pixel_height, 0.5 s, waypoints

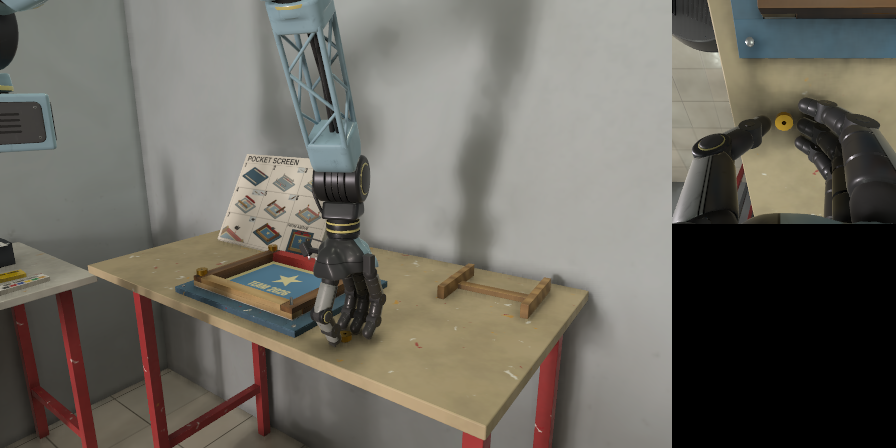R 8 407 821, 0 100 -1, 67 1 75, 34, tips 0 -30 176, 30 27 178, 0 28 178, -30 28 178. Camera 433, -1 25 97, 100 2 0

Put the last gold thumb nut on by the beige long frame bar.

R344329023501499499501t500500500i500500500m500500500r500500500
